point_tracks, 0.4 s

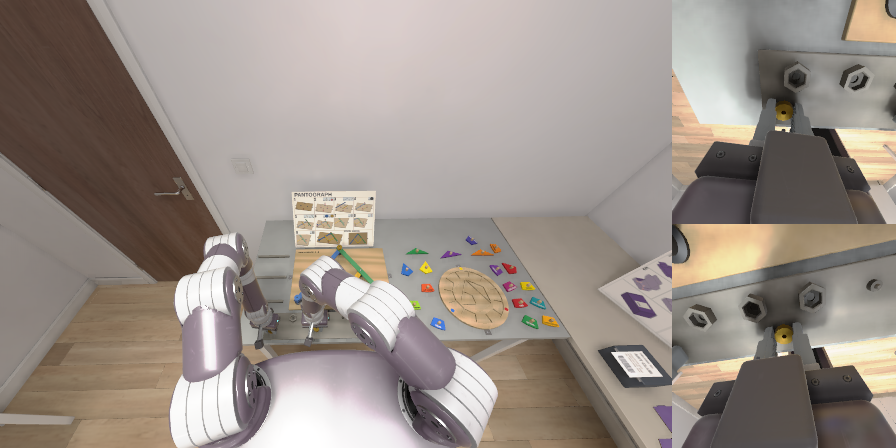R -79 420 909, -1 67 74, 100 -1 2, 26. L -263 425 904, 0 67 74, 99 9 -8, 24. Base. Camera 969, 0 -67 -74
0: (313.5, 315.8, 0.820)
1: (309.8, 326.6, 0.908)
2: (321.1, 326.4, 0.909)
10: (262.9, 317.9, 0.815)
11: (275.3, 329.1, 0.902)
12: (264.7, 327.6, 0.906)
base: (0.000, 0.000, 0.000)

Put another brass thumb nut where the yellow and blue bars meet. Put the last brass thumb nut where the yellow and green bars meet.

0: (318.9, 304.7, 0.809)
1: (318.0, 317.7, 0.896)
2: (322.7, 315.7, 0.901)
10: (267.7, 306.8, 0.807)
11: (276.9, 317.8, 0.898)
12: (271.8, 319.1, 0.895)
